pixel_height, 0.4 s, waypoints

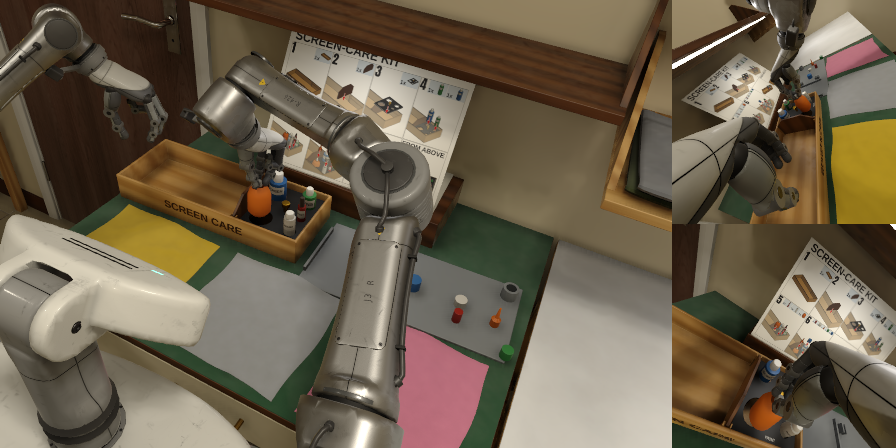R -97 650 874, 0 100 -1, 55 1 84, 2, tips 17 40 134, 26 58 136, 6 58 134, -11 47 61. L -349 610 948, 0 100 -1, -99 0 -12, 35, tips 14 -25 134, 25 -76 135, 7 -76 135, -11 -43 71. Base. Camera 800, 6 65 76, 100 -9 0

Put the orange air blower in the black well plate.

R260185129501500500498t497511496i498491497m501499500r500500500 L136132190500500500501t500500500i500500500m500500500r500500500 B500500500
